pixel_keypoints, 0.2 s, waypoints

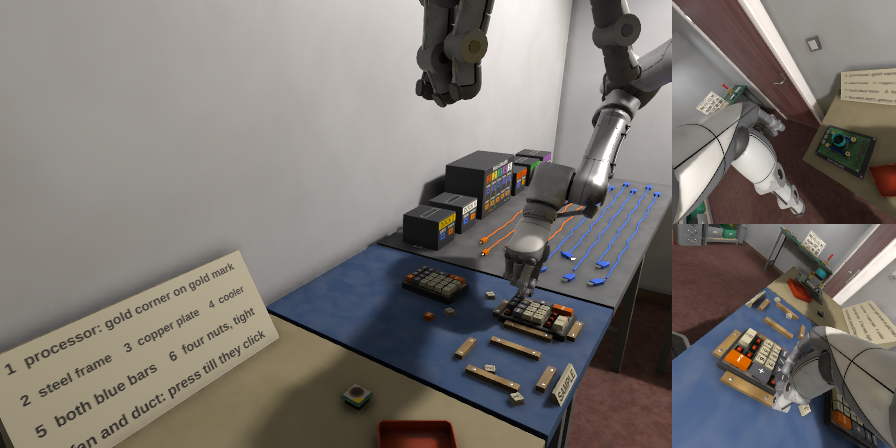R 392 139 975, 4 93 37, -67 30 -68, 3, tips 18 38 122, 19 65 124, 7 48 73, -10 44 65. L 115 -91 278, 4 93 36, 95 -15 28, 104, tips 9 10 133, 25 -112 135, 6 -113 135, -11 -113 131. Base. Camera 542, -4 -93 -36

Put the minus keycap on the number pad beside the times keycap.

R697520498692598496688603500t500505498i500496498m500500500r500500500 L720062500776258500601278500 B500500500
